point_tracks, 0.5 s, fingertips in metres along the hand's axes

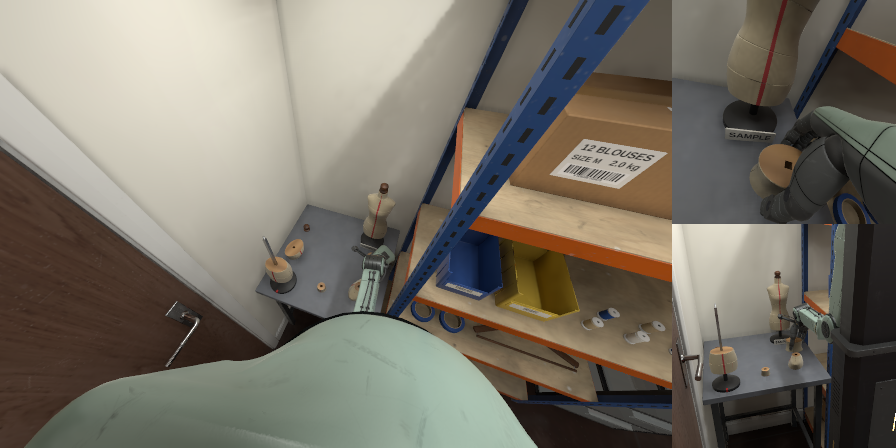R 180 172 1050, -16 44 88, 76 -51 39, 78, tips 20 8 149, 27 105 150, 5 105 150, -16 106 145. Base. Head 21 52. Camera 975, 0 -61 -79
0: (382.2, 251.1, 0.945)
1: (366.0, 265.8, 1.031)
2: (380.5, 253.7, 1.070)
3 thumb: (0.020, 0.008, 0.149)
4 index: (0.027, 0.105, 0.150)
5 middle: (0.005, 0.105, 0.150)
6 ring: (-0.016, 0.106, 0.145)
base: (0.000, 0.000, 0.000)
head: (0.366, 0.916)

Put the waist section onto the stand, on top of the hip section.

0: (382.3, 251.0, 0.945)
1: (367.5, 264.5, 1.035)
2: (379.3, 254.7, 1.066)
3 thumb: (0.020, 0.018, 0.149)
4 index: (0.027, 0.095, 0.150)
5 middle: (0.005, 0.094, 0.150)
6 ring: (-0.016, 0.095, 0.145)
